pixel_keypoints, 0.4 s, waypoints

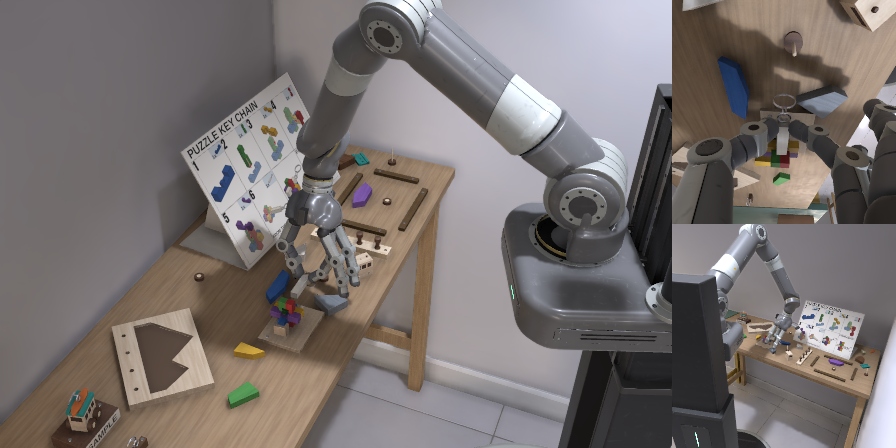R -60 95 1677, -12 93 36, 92 24 -31, 10, tips 0 -18 176, 30 95 176, 0 15 178, -30 94 176. Base. Camera 1164, 0 -80 -60

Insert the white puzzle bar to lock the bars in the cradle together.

R476490499464569499474573501t500504499i500511495m500494498r500511495 B500500500
